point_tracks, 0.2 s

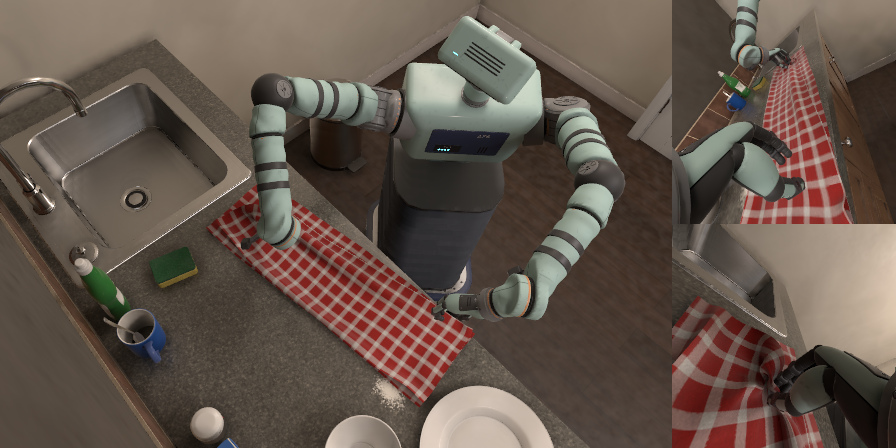R -162 -7 1328, -4 39 92, -22 -90 37, 7, tips 13 29 105, 18 48 107, 3 49 106. L 248 196 1149, -3 51 86, 98 18 -7, 28, tips 13 -19 104, 18 -60 105, 4 -60 105. Camera 1159, 2 -51 -86
0: (265.9, 199.3, 1.217)
1: (270.6, 225.2, 1.323)
2: (268.7, 215.4, 1.333)
3: (0.013, 0.029, 0.105)
4: (0.018, 0.048, 0.107)
5: (0.003, 0.049, 0.106)
10: (464.1, 292.0, 1.046)
11: (462.1, 316.8, 1.148)
12: (439.6, 312.5, 1.151)
13: (0.013, -0.019, 0.104)
14: (0.018, -0.060, 0.105)
15: (0.004, -0.060, 0.105)

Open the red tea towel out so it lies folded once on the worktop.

0: (266.0, 199.3, 1.218)
1: (271.6, 229.9, 1.318)
2: (267.8, 210.7, 1.338)
3: (0.013, 0.017, 0.104)
4: (0.017, 0.063, 0.105)
5: (0.004, 0.062, 0.104)
10: (464.1, 291.9, 1.046)
11: (462.1, 316.7, 1.148)
12: (439.5, 312.4, 1.151)
13: (0.012, -0.019, 0.104)
